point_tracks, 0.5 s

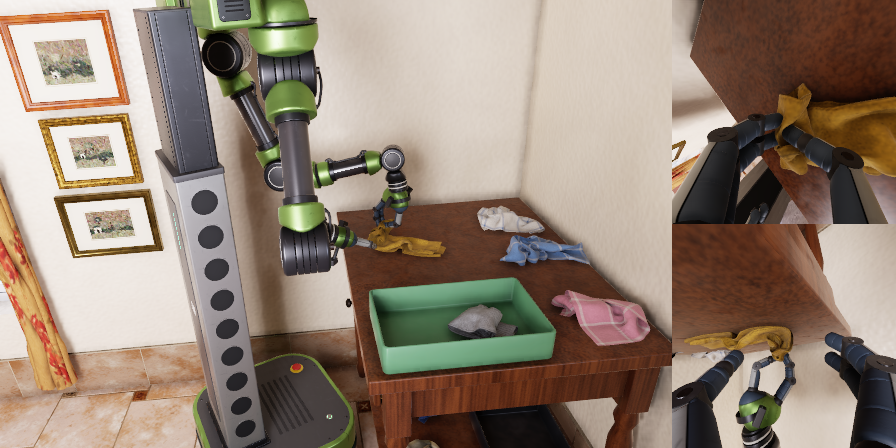R 63 56 1529, 44 17 88, -87 -17 46, 89, tips 0 -54 145, 12 52 147, -12 53 146. L 155 -1 1647, -28 68 68, 67 65 -37, 0, tips 0 7 141, 12 -9 145, -12 -9 145. Base. Camera 1542, -5 -90 -43
0: (338.9, 235.7, 1.423)
1: (372.2, 244.8, 1.504)
2: (340.1, 238.1, 1.555)
3: (0.000, -0.054, 0.145)
4: (0.012, 0.052, 0.147)
5: (-0.012, 0.053, 0.146)
10: (395.9, 196.2, 1.566)
11: (384.6, 224.5, 1.643)
12: (380.3, 220.6, 1.651)
13: (0.000, 0.007, 0.141)
14: (0.012, -0.009, 0.145)
15: (-0.012, -0.009, 0.145)
base: (0.000, 0.000, 0.000)

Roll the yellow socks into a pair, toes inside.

0: (338.9, 235.7, 1.423)
1: (372.2, 244.8, 1.504)
2: (340.1, 238.1, 1.554)
3: (0.000, -0.054, 0.146)
4: (0.012, 0.053, 0.147)
5: (-0.012, 0.053, 0.147)
10: (411.3, 207.4, 1.544)
11: (389.8, 227.1, 1.632)
12: (386.2, 222.0, 1.633)
13: (0.000, -0.014, 0.129)
14: (0.012, 0.010, 0.135)
15: (-0.012, 0.010, 0.135)
